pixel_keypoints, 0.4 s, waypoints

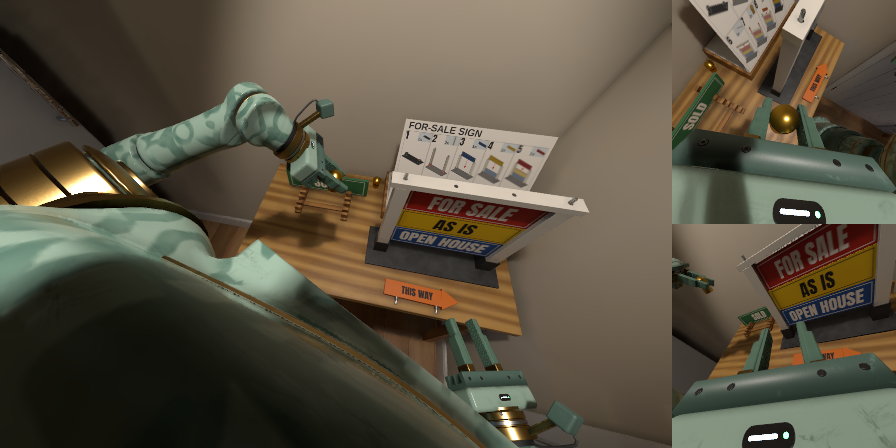R 234 190 415, -6 -74 68, 97 11 20, 36. L 9 -96 494, 66 37 66, 8 83 -54, 33. Base. Head 38 58. Camera 717, 0 -53 -85

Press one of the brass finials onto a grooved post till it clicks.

R659776500 L508355416547433395549410390 B500500500
